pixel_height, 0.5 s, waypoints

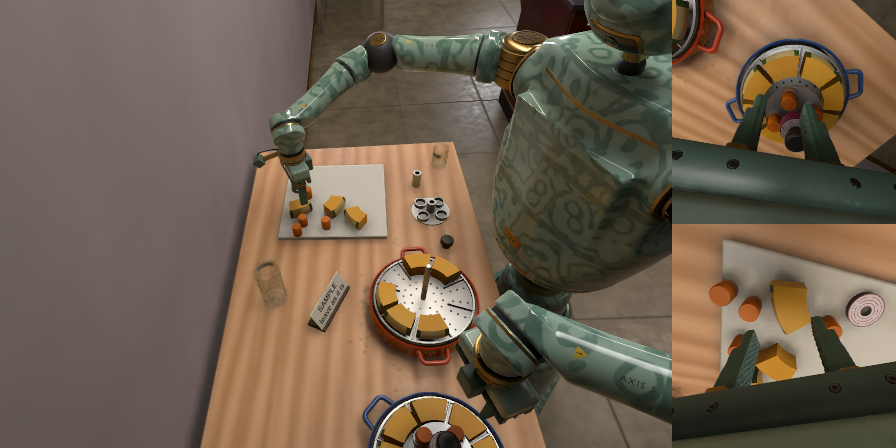R -153 770 806, 1 100 -1, -41 1 91, 55. L 171 640 213, 0 100 0, 32 0 -95, 36. Base. Camera 867, -5 75 67, 100 7 0

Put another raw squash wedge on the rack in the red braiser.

R296192092500499501500 L479395227500500500499 B500500500
